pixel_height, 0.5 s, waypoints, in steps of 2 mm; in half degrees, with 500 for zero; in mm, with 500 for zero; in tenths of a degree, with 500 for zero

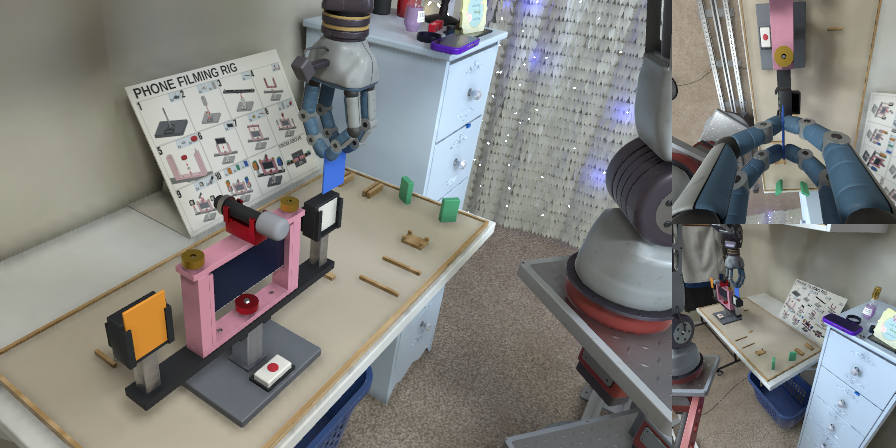R 22 311 715, 0 100 1, -81 -1 59, 0, tips 19 -7 146, 18 6 146, -18 5 146, -18 -7 146. Base. Camera 1429, 4 52 85, 100 -7 0

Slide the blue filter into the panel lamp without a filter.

R333152558499500500500t500523486i500466477m500465475r500535477 B500500500
